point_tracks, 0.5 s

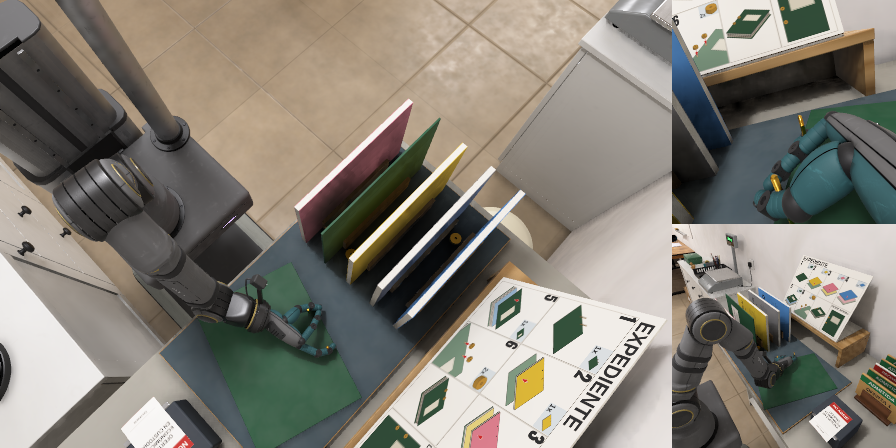R -27 190 942, 80 -20 57, 42 86 -28, 32, tips 13 15 104, 16 24 97, 3 94 103. Base. Camera 1833, 0 -30 -95
0: (268.4, 339.8, 0.873)
1: (316.1, 307.0, 0.949)
2: (326.8, 331.0, 0.934)
3: (0.013, 0.015, 0.104)
4: (0.016, 0.024, 0.097)
5: (0.003, 0.094, 0.103)
base: (0.000, 0.000, 0.000)

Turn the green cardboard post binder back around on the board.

0: (275.8, 333.6, 0.877)
1: (332.8, 326.2, 0.937)
2: (332.9, 345.2, 0.926)
3: (0.015, 0.035, 0.100)
4: (0.016, 0.024, 0.096)
5: (0.003, 0.069, 0.105)
base: (0.000, 0.000, -0.001)
